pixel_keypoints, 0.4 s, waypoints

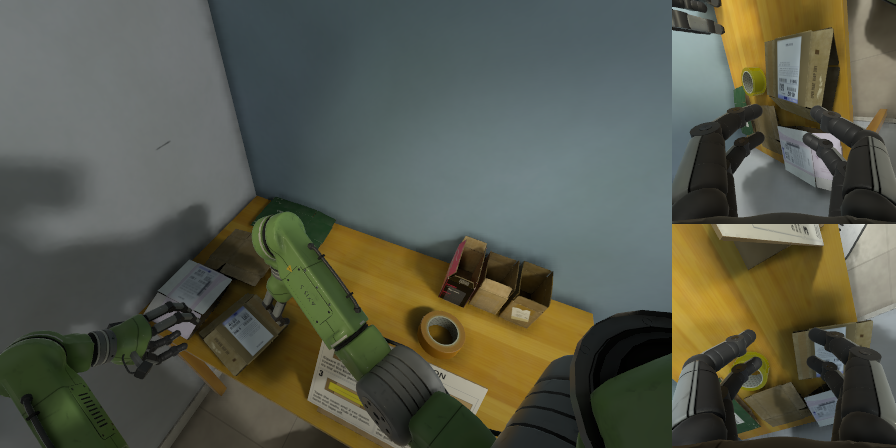R -99 193 722, 0 68 73, -76 48 -45, 58, tips 18 -39 147, 18 36 147, -18 36 147, -18 -36 147. L -342 235 685, 49 9 87, -47 87 17, 53, tips 18 37 146, 18 -32 147, -18 -32 147, -18 32 147. Base. Camera 832, 0 -69 -73

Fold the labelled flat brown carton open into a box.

R435657398456675413431712407t500502500i500500500m500500500r500500500 L293711507345700503353673509t500488498i500516496m500515497r500485497 B500500500
